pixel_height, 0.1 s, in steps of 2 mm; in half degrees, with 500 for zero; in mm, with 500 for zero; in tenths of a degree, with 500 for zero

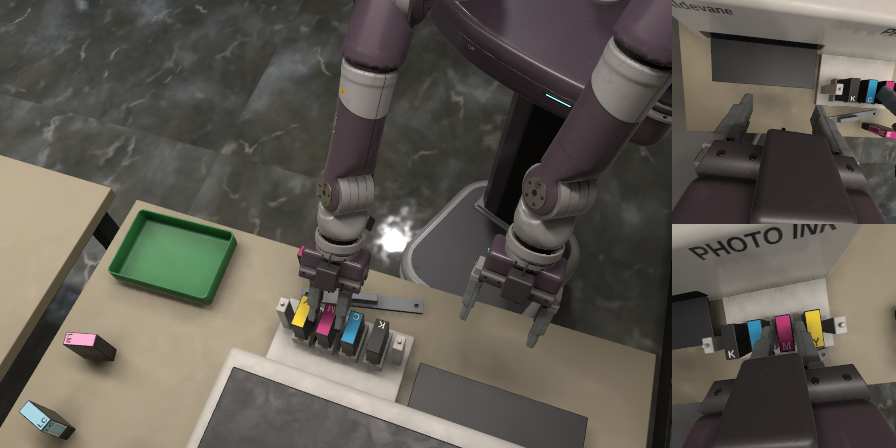R -71 876 327, -18 85 -49, -94 0 33, 33. L 175 791 280, -20 90 -39, -90 -1 43, 84. Base. Camera 1793, -6 87 49, 100 7 0

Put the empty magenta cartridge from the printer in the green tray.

R327316455500500500500 L499320501
